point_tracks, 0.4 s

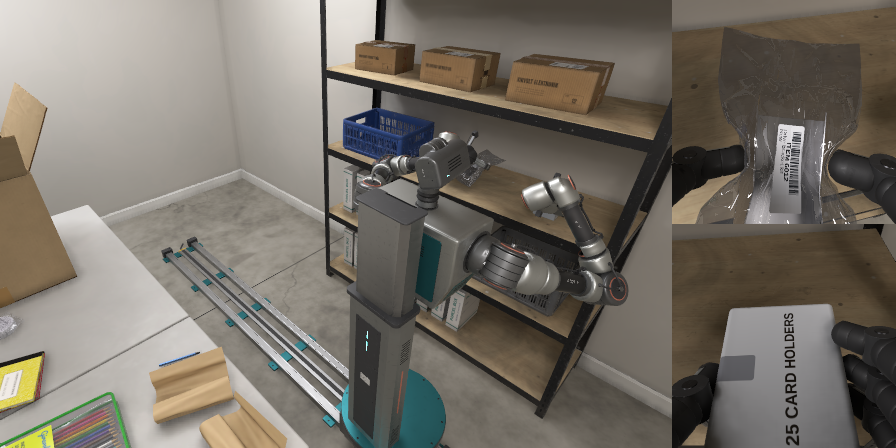R 760 -71 1423, 61 5 79, 73 36 -58, 71, tips 0 -46 145, 23 38 146, 0 42 147, -23 42 147. L 582 -247 1638, 73 21 65, 49 51 -71, 46, tips 0 35 130, 23 -101 130, 0 -28 131, -23 -102 130. Base. Camera 1803, -1 -85 -53
0: (543.4, 199.4, 1.328)
1: (537.0, 198.7, 1.450)
2: (563.8, 207.1, 1.397)
3: (0.000, -0.046, 0.145)
4: (0.023, 0.038, 0.146)
5: (0.000, 0.042, 0.147)
6: (-0.023, 0.042, 0.147)
10: (462.7, 152.6, 1.560)
11: (484.2, 165.4, 1.614)
12: (472.2, 159.0, 1.661)
13: (0.000, 0.035, 0.130)
14: (0.023, -0.101, 0.130)
15: (0.000, -0.028, 0.131)
16: (-0.023, -0.102, 0.130)
base: (0.000, 0.000, 0.000)

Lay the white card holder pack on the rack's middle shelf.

0: (543.5, 199.4, 1.327)
1: (539.1, 199.3, 1.444)
2: (561.6, 206.3, 1.400)
3: (0.000, -0.038, 0.144)
4: (0.023, 0.037, 0.146)
5: (0.000, 0.036, 0.146)
6: (-0.023, 0.036, 0.146)
10: (462.7, 152.5, 1.558)
11: (484.0, 165.2, 1.614)
12: (472.4, 159.0, 1.659)
13: (0.000, 0.033, 0.130)
14: (0.023, -0.101, 0.131)
15: (0.000, -0.027, 0.130)
base: (0.000, -0.009, 0.063)
